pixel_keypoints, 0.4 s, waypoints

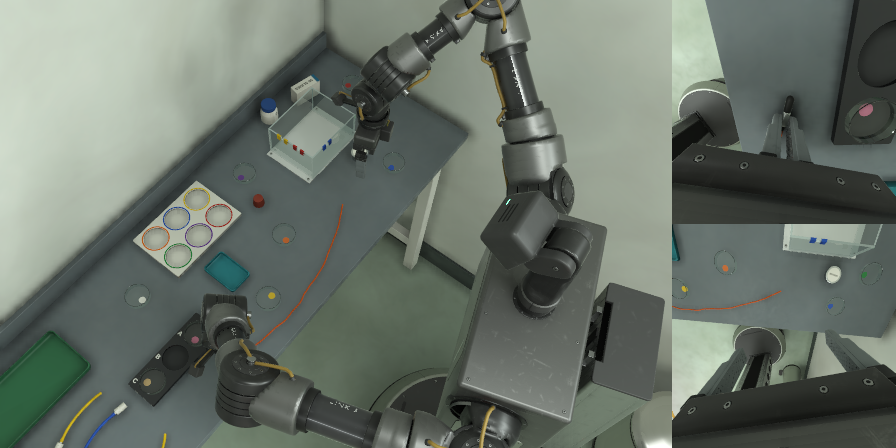R 75 -162 1586, -1 49 87, 33 -82 47, 110. L -238 313 1609, -1 49 87, -60 -70 39, 8. Base. Camera 2394, 1 -49 -87

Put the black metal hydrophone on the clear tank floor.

R535343500 L391662476395685476400695478
